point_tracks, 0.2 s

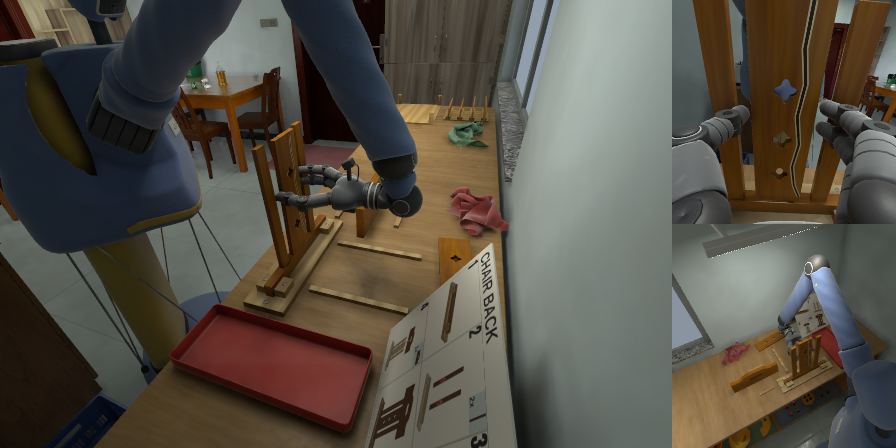R -98 -92 787, -93 -15 33, 36 -54 76, 91, tips 0 -57 176, 15 56 178, -15 56 178. Base. Camera 587, -6 -83 -55
0: (340.9, 190.9, 0.747)
1: (283.4, 195.9, 0.744)
2: (304.2, 175.3, 0.829)
3: (0.000, -0.057, 0.176)
4: (0.015, 0.056, 0.178)
5: (-0.015, 0.056, 0.178)
base: (0.000, 0.000, 0.000)

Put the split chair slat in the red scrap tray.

0: (340.8, 191.0, 0.747)
1: (284.7, 194.5, 0.749)
2: (303.0, 176.5, 0.824)
3: (0.000, -0.052, 0.176)
4: (0.015, 0.051, 0.178)
5: (-0.015, 0.050, 0.178)
